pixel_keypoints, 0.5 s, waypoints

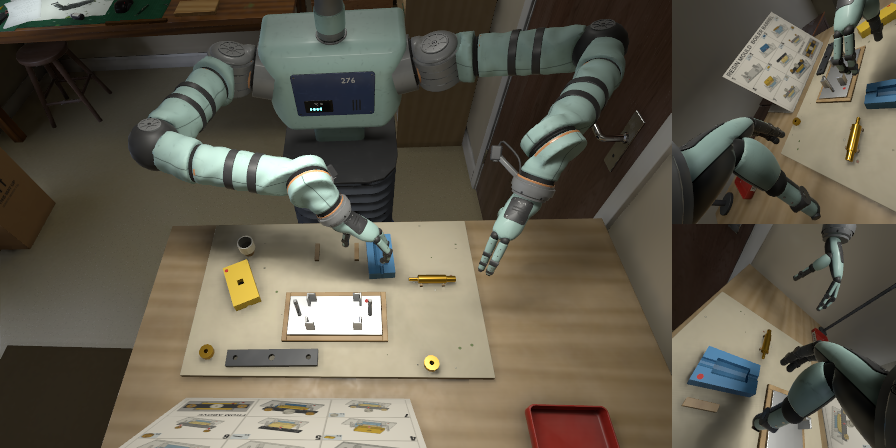R 57 51 809, 7 58 81, 91 30 -29, 69, tips 13 -2 105, 20 80 106, 6 80 105. L 288 43 734, 7 59 81, 52 -71 48, 81, tips 13 10 103, 20 -89 104, 5 -90 105. Base. Camera 1683, -7 -59 -81

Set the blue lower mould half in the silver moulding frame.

R535480533512528524559539535t500499500i500501500m500501500 Lt500500500i500500500 B500500500
